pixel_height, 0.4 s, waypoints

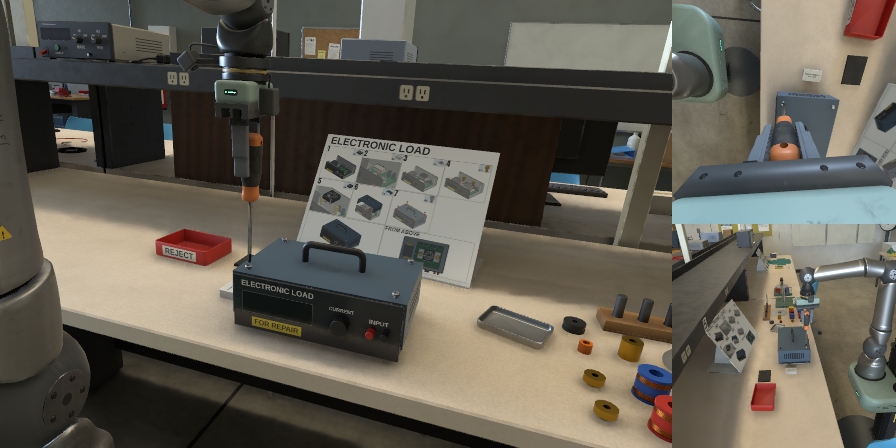R -126 124 653, 0 100 1, 16 -1 99, 31. Base. Camera 388, 2 30 95, 100 -6 0

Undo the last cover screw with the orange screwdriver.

R247165264500608501490 B500500500
